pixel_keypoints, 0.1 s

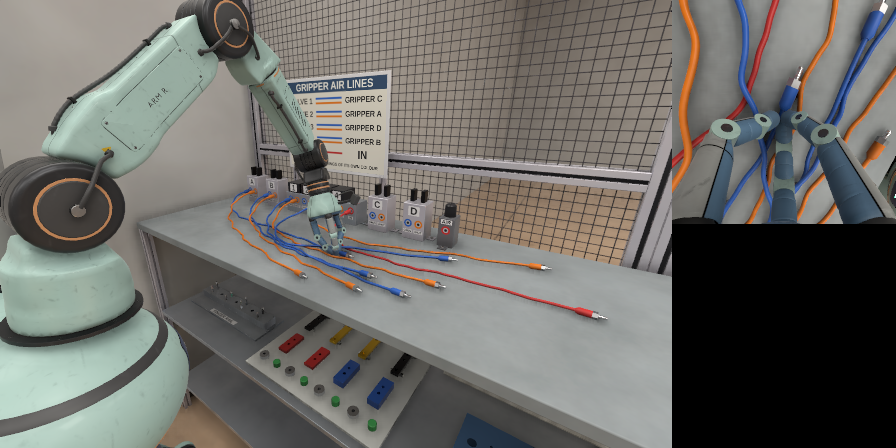R -7 66 842, 23 97 7, -70 21 -68, 0, tips 0 -14 147, 7 1 149, -2 1 148. Base. Camera 366, -2 -94 -34

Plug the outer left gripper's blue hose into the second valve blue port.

R486465496505527512488536477t500528482i460480463m535480466
